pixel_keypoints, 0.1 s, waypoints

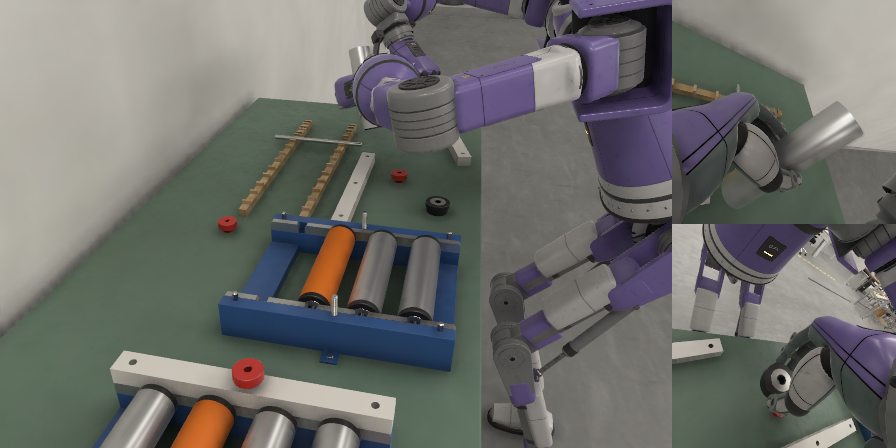R 178 -250 1214, -4 89 45, 68 35 -64, 40, tips 15 19 124, 24 74 125, 6 74 125, -10 42 57. L 65 -306 1279, 41 -14 90, 90 -11 -43, 42, tips 15 -18 125, 21 -75 125, 4 -75 125, -13 -75 121. Base. Camera 1345, 1 -86 -51

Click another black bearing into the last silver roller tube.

R572194523558278513576283526t501520496i499490498m500490497r500499500 L505302539543300526526299526t500477495i500514497m500507498r500503500 B500500500
